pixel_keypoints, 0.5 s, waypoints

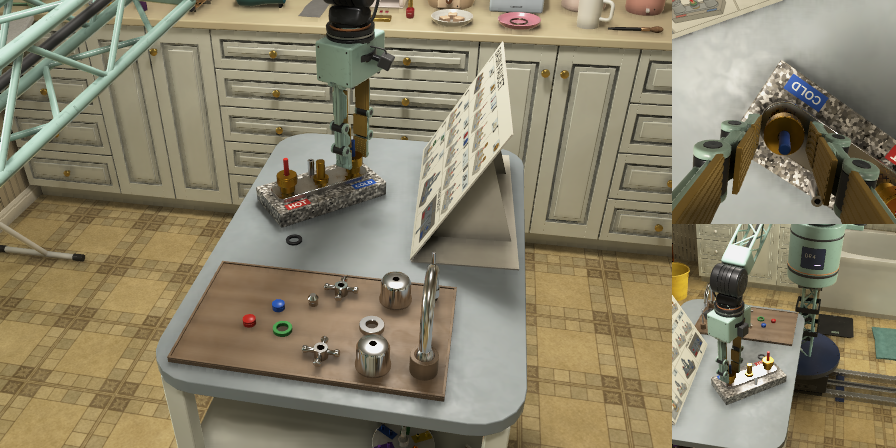R 34 -150 1418, 3 83 56, -57 47 -67, 49. Base. Camera 765, -3 -83 -56

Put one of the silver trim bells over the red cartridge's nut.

R516257454528333459506354454 B500500500
